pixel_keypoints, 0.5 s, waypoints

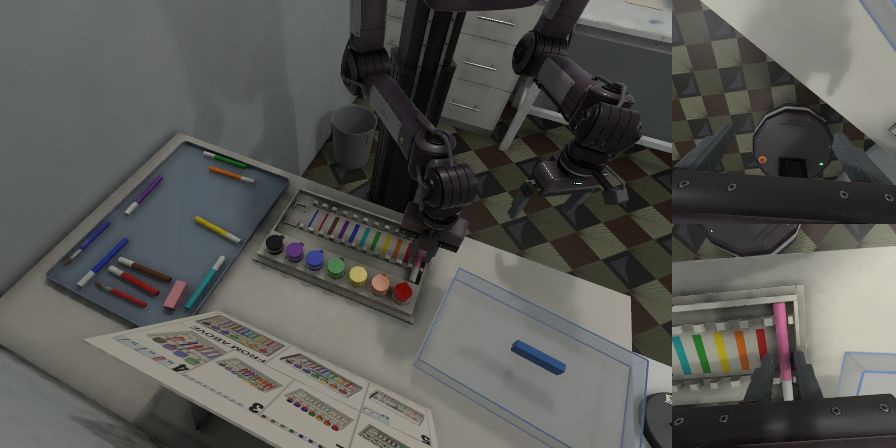R 176 60 739, -2 58 82, 92 33 -21, 22. L 419 -30 732, -2 57 82, -99 10 -10, 110. Base. Camera 670, 2 -58 -82

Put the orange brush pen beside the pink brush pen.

R595474466573524470590533472 L735415500672482500732472500 B500500500
